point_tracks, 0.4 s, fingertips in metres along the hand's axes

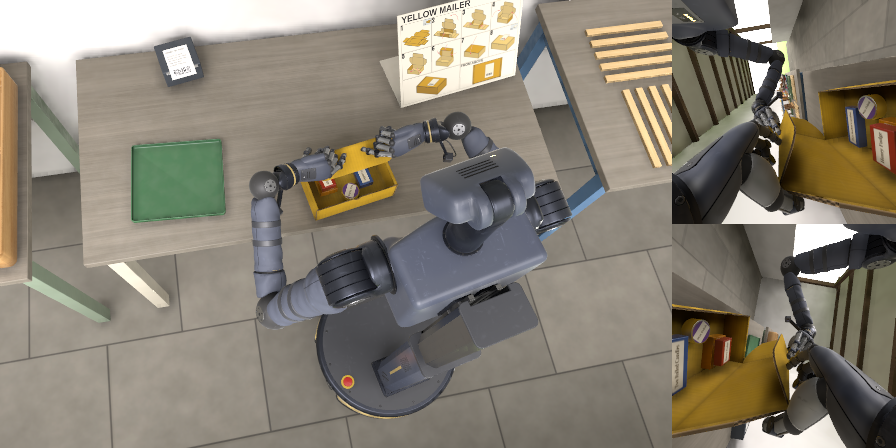R 106 -231 1505, -79 -28 54, -57 67 -48, 54, tips 15 0 125, 13 95 125, 6 44 74, -10 40 66, -21 39 60. L -27 -187 1480, 24 -62 74, -97 -16 18, 55, tips 13 1 124, 13 -95 124, 6 -43 74, -10 -40 66, -22 -39 59. Base. Camera 1534, 6 -35 -94
0: (412.0, 147.7, 1.440)
1: (381.0, 130.6, 1.522)
2: (366.7, 146.8, 1.487)
3 thumb: (0.015, 0.000, 0.125)
4 index: (0.013, 0.095, 0.125)
5 middle: (0.006, 0.044, 0.074)
6 ring: (-0.010, 0.040, 0.066)
7 little: (-0.021, 0.039, 0.060)
10: (312.7, 178.8, 1.391)
11: (311.4, 151.6, 1.486)
12: (338.5, 155.6, 1.473)
13 thumb: (0.013, 0.001, 0.124)
14 index: (0.013, -0.095, 0.124)
15 middle: (0.006, -0.043, 0.074)
16 ring: (-0.010, -0.040, 0.066)
17 little: (-0.022, -0.039, 0.059)
base: (0.000, 0.000, 0.000)

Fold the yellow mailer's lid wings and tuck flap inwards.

0: (413.3, 135.2, 1.428)
1: (380.2, 128.1, 1.520)
2: (367.4, 140.3, 1.474)
3 thumb: (0.015, 0.001, 0.124)
4 index: (0.017, 0.091, 0.126)
10: (306.1, 168.7, 1.375)
11: (311.7, 149.2, 1.483)
12: (336.0, 150.1, 1.457)
13 thumb: (0.016, -0.001, 0.124)
14 index: (0.017, -0.091, 0.126)
15 middle: (0.006, -0.043, 0.075)
16 ring: (-0.010, -0.040, 0.067)
17 little: (-0.021, -0.039, 0.060)
